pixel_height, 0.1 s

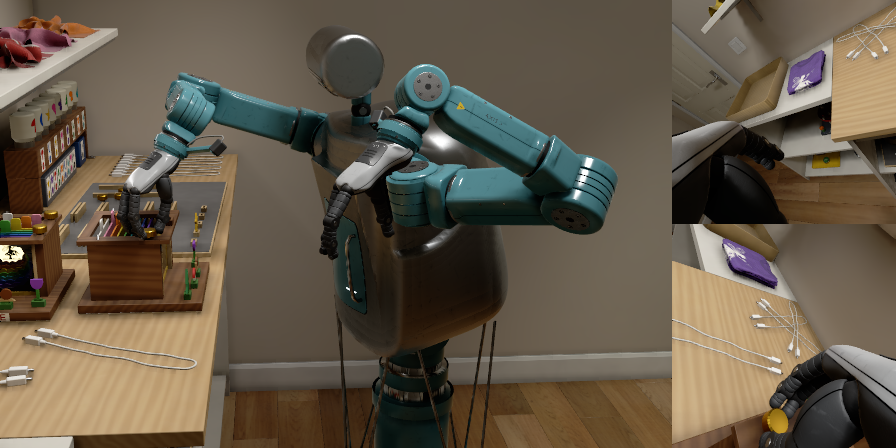R -328 484 1529, 0 100 1, -76 1 -65, 23, tips 14 29 124, 24 66 125, 7 67 124. L 34 392 1199, 0 100 0, 73 0 69, 96, tips 15 12 123, 21 -106 124, 4 -106 125. Base. Camera 638, 0 30 96, 100 -1 0

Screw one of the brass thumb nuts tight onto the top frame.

R148228154500447499498t501499501i500497501m500497501 L358237246500500500500 B500500500
